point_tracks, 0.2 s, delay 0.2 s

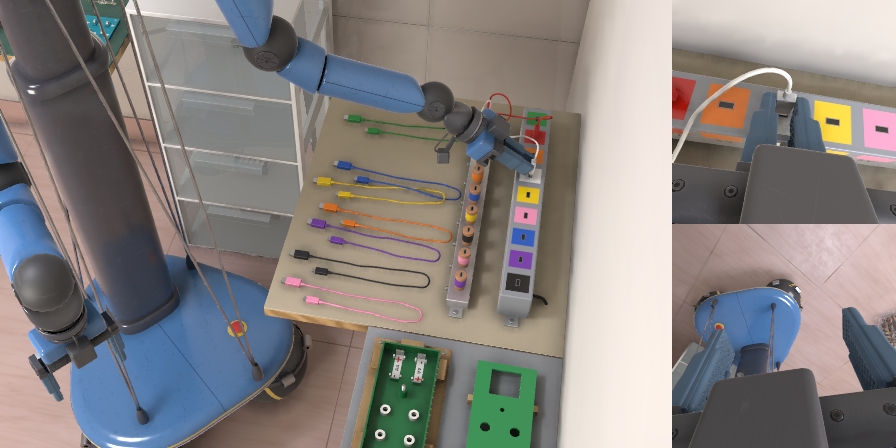R -367 215 1340, 4 63 78, -79 50 -37, 94. L 362 -117 1742, 82 48 31, -22 77 -61, 15. Base. Camera 1387, -3 -63 -78
0: (64.2, 325.0, 1.247)
1: (119.7, 348.1, 1.361)
2: (51.0, 391.0, 1.319)
10: (476.0, 129.8, 1.704)
11: (523.4, 168.6, 1.731)
12: (525.0, 155.4, 1.753)
base: (0.000, 0.000, 0.000)

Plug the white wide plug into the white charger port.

0: (64.0, 324.9, 1.247)
1: (119.6, 348.0, 1.361)
2: (50.8, 390.9, 1.319)
10: (474.6, 138.4, 1.722)
11: (521.9, 173.9, 1.754)
12: (522.9, 166.2, 1.766)
